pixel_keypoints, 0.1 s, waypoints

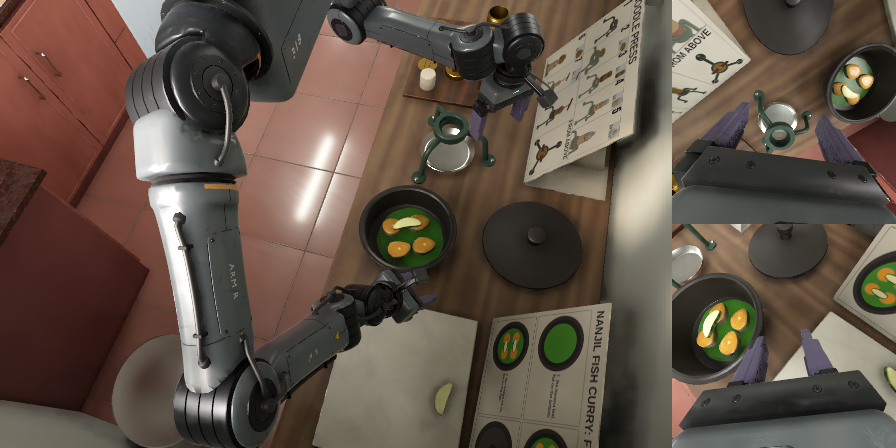R 178 136 1031, 63 -3 78, 55 72 -42, 48. L 340 -213 1040, 8 53 84, -89 42 -18, 94. Base. Camera 1120, -11 -43 -90

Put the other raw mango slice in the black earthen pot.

R560654471576614477599649478 L671283500 B500500500
